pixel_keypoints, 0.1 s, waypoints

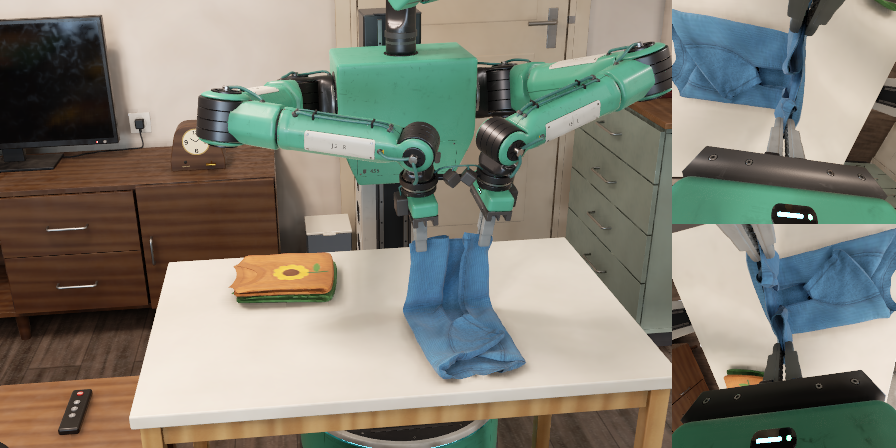R 161 37 1531, 8 83 55, 12 54 -83, 5. L 284 27 1547, -6 84 53, -14 -54 83, 4. Base. Camera 1586, -3 -92 -39

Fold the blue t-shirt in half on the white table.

R583465479583541480586555476 L664457479652535477655544480 B500500500
